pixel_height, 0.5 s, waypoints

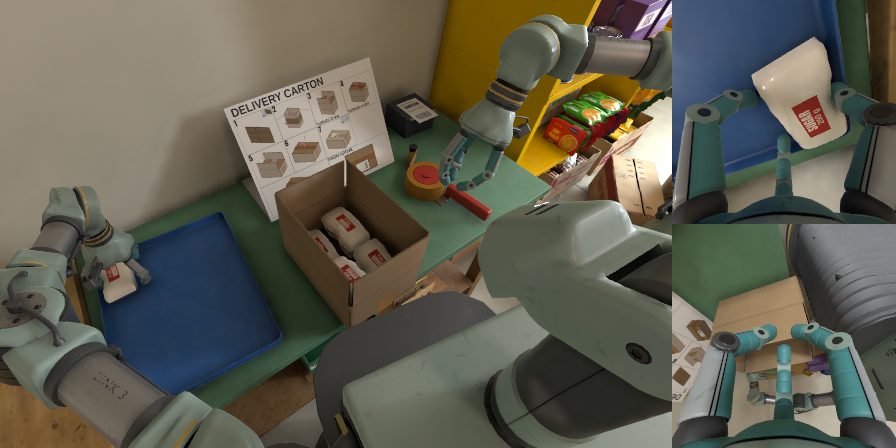R 215 475 490, -35 91 -24, -13 -30 -94, 20, tips 0 -18 146, 16 9 147, -15 9 147. L -495 707 436, -8 100 6, -83 -3 -56, 82, tips 0 61 146, 37 -21 147, -37 -22 147. Base. Camera 733, -1 78 63, 100 2 0

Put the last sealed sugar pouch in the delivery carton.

R453178258t500500500i500500500m500500500 L124272025500500499455t500476498i479512494m521512494
